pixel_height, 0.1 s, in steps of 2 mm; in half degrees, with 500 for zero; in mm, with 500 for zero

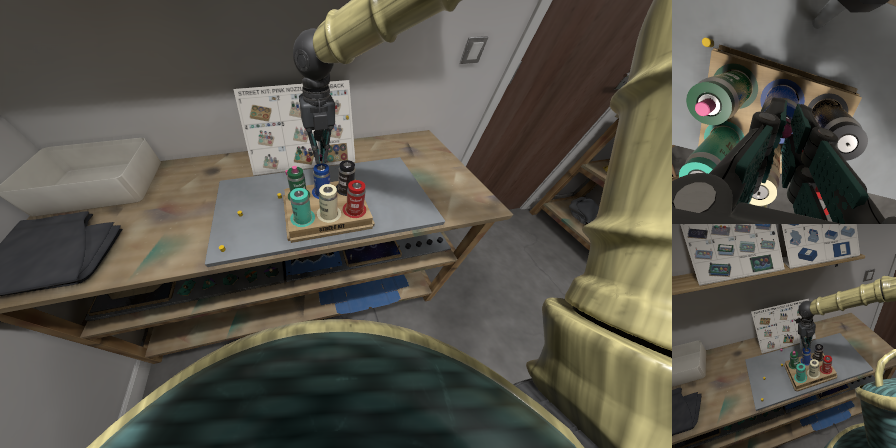R -46 361 574, 0 100 1, 98 0 22, 9. Camera 1379, 0 76 65, 100 0 0

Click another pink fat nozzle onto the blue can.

R320156507500500500491
